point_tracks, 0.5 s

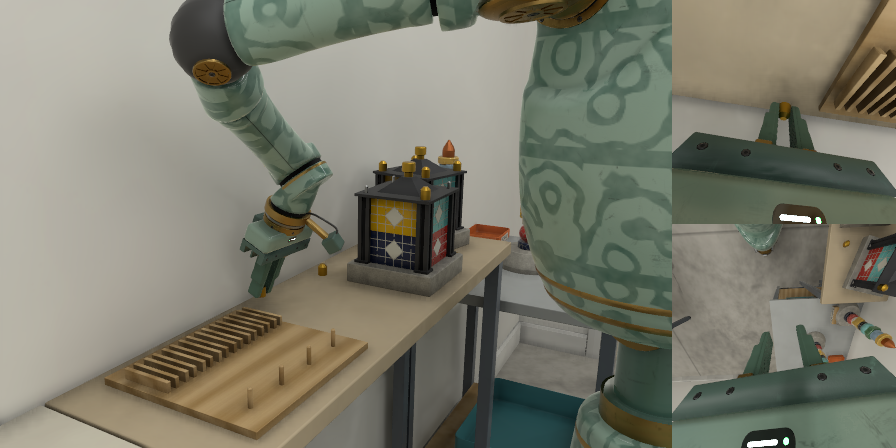R 499 -287 1149, -1 97 26, -94 -9 32, 34. L -119 99 1000, -33 83 45, -57 21 -79, 15. Base. Camera 379, 0 -97 -25
0: (616.0, -3.3, 1.118)
1: (624.0, 66.3, 1.140)
2: (591.9, 65.9, 1.158)
10: (282.2, 222.6, 0.946)
11: (252.8, 288.4, 0.986)
12: (267.7, 282.1, 1.014)
base: (0.000, 0.000, 0.000)

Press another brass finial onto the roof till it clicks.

0: (616.1, -3.3, 1.118)
1: (624.1, 66.3, 1.140)
2: (592.0, 65.9, 1.158)
10: (318.0, 167.1, 0.965)
11: (290.6, 232.9, 1.010)
12: (298.0, 230.2, 1.026)
